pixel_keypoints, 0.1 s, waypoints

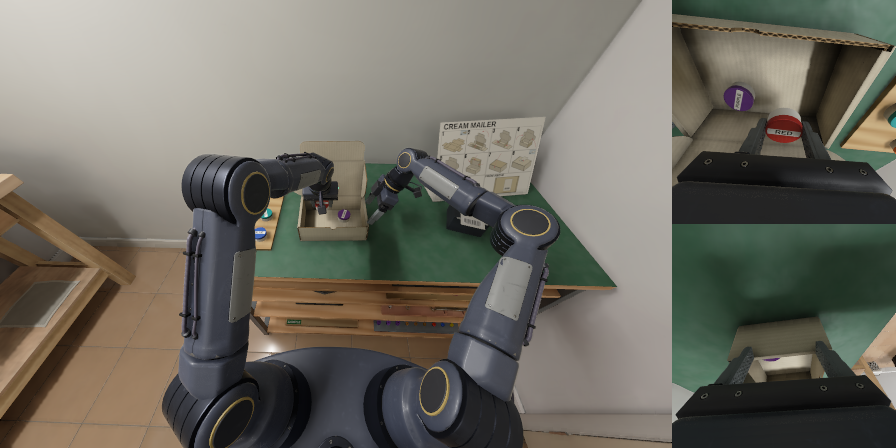R 120 -48 789, -44 58 68, -2 75 -66, 89. L -50 -73 811, 0 33 94, -100 1 -1, 48. Base. Camera 655, 0 -65 -76

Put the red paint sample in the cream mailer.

R552447510532464514534501508 L485457557479479549494478550 B500500500
